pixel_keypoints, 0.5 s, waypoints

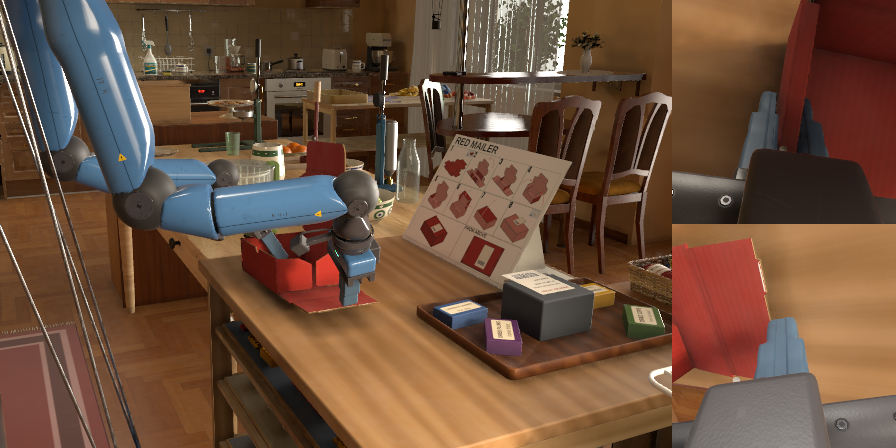R 22 127 1257, -3 78 63, 36 59 -72, 0. L -130 70 1638, 53 78 35, 40 13 -91, 13. Base. Camera 1310, 1 -96 -27

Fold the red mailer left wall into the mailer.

R511563515503624520508637521 L413484500444546504441544497 B500500500
